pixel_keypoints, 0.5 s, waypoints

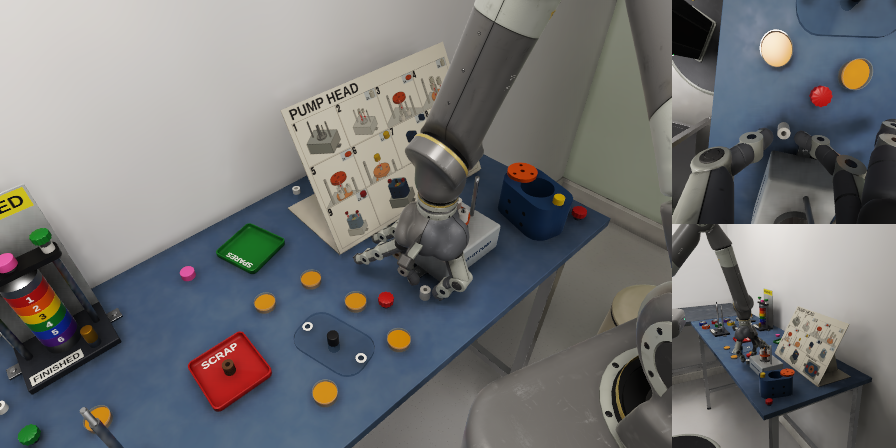R 159 102 853, 4 72 69, -79 -40 47, 28, tips 0 -27 176, 30 123 159, 0 24 178, -30 125 157. Base. Camera 703, -7 -73 -68

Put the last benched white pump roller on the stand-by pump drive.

R594523513597600516579585509t500505500i500502498m500495500r500500500 B500500500
